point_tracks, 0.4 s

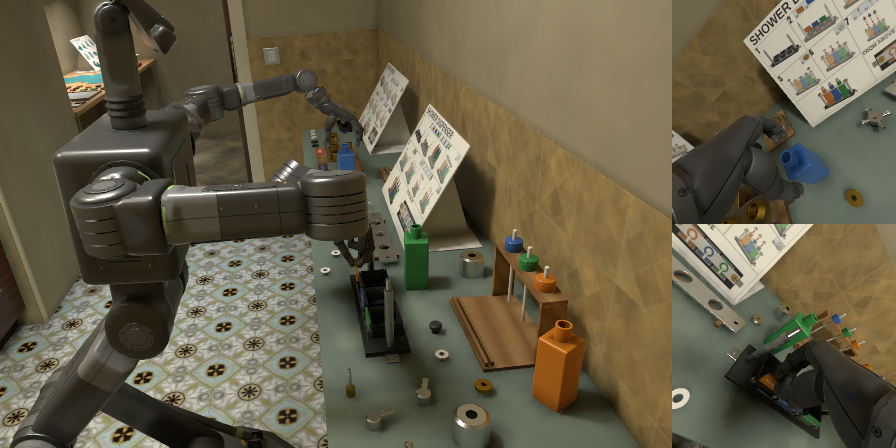R 43 77 1138, 15 95 29, 99 -17 3, 0, tips 15 38 124, 24 54 125, 6 52 125, -10 43 56, -22 42 51. L 23 -253 1670, 7 90 43, -100 9 -2, 71, tips 15 -4 125, 23 -90 126, 6 -90 125, -10 -40 66, -21 -39 60. Base. Camera 1470, -7 -90 -43
0: (346.9, 205.3, 1.104)
1: (350.4, 260.1, 1.138)
2: (359.7, 258.5, 1.139)
3: (0.015, 0.038, 0.124)
4: (0.024, 0.054, 0.125)
5: (0.006, 0.052, 0.125)
6: (-0.010, 0.043, 0.056)
7: (-0.022, 0.042, 0.051)
10: (340.0, 103.4, 1.618)
11: (327.9, 143.0, 1.669)
12: (357.0, 140.6, 1.671)
13: (0.015, -0.004, 0.125)
14: (0.023, -0.090, 0.126)
15: (0.006, -0.090, 0.125)
16: (-0.010, -0.040, 0.066)
17: (-0.021, -0.039, 0.060)
base: (0.000, 0.000, 0.000)

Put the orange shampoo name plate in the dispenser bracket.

0: (349.7, 209.3, 1.108)
1: (352.7, 263.8, 1.142)
2: (362.0, 262.3, 1.143)
3: (0.016, 0.052, 0.119)
4: (0.022, 0.048, 0.123)
5: (0.005, 0.043, 0.121)
6: (-0.011, 0.043, 0.056)
10: (340.0, 103.4, 1.618)
11: (327.9, 143.0, 1.669)
12: (357.1, 140.6, 1.671)
